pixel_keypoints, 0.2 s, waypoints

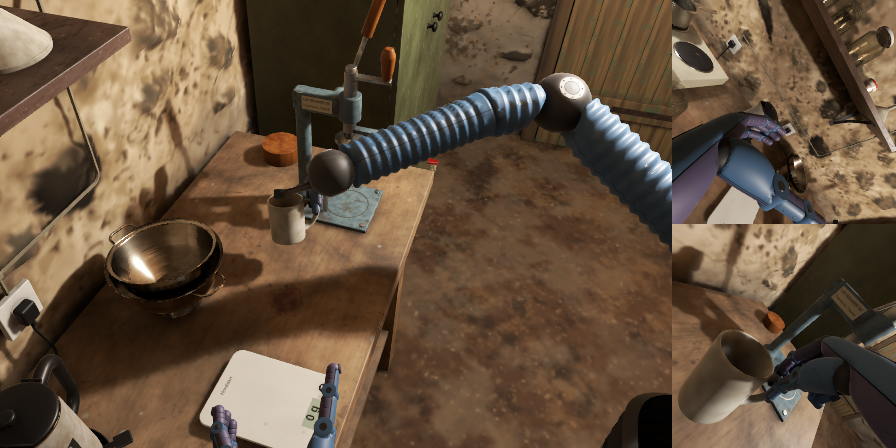R -46 -41 1279, -6 61 79, -10 -79 61, 4, tips 16 32 144, 24 49 143, 6 52 142, -9 35 58. L -65 194 647, -26 -70 66, 92 -39 -5, 116, tips 15 27 139, 23 -111 142, 6 -111 142, -11 -112 137. Camera 1864, 1 -74 -68

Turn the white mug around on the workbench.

R492431526490488525489480522t506528497i494477488m500486492r500499500 L467888501497719501387787501t500500500
